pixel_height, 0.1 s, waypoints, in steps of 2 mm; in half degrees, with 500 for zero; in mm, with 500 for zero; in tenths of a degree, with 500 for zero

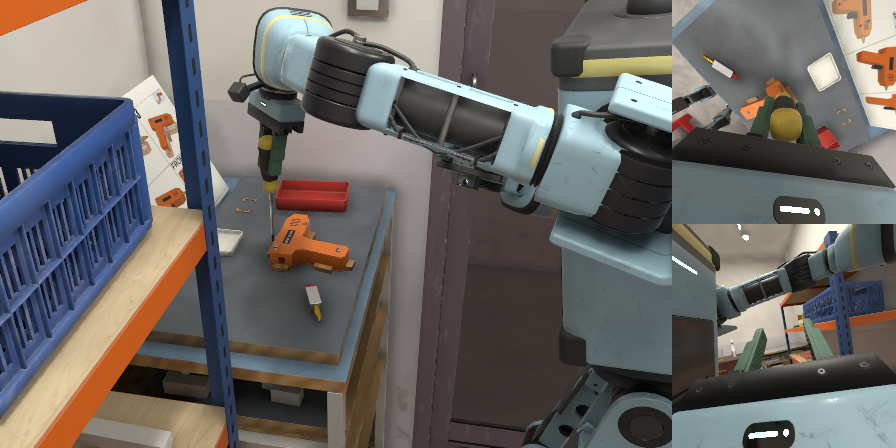R 191 436 991, -42 -48 -77, -87 -3 50, 52. L -116 488 1072, -15 98 -9, -55 -1 84, 29. Base. Camera 1571, 0 49 87, 100 0 0

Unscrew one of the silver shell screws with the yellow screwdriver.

R458154567500499499500 L269163541500581499471 B500500500
